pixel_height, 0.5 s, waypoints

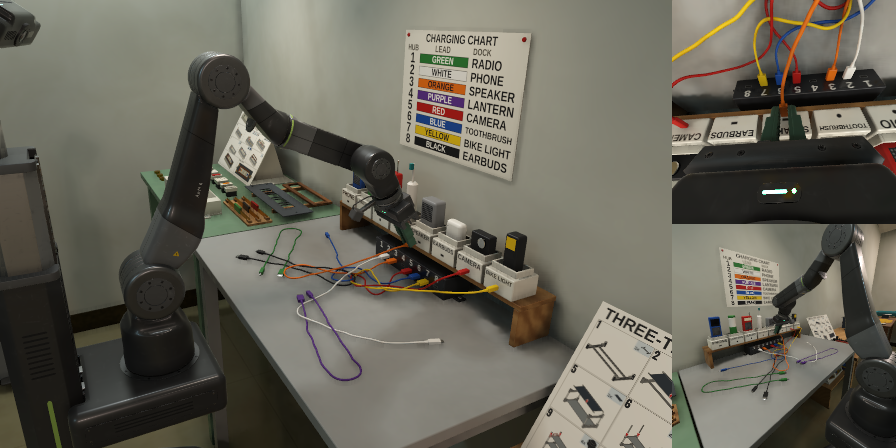R 180 486 1178, 43 88 22, -47 1 88, 11. Base. Camera 610, 0 36 93, 100 -1 0

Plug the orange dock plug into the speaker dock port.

R412238124502500497489 B500500500
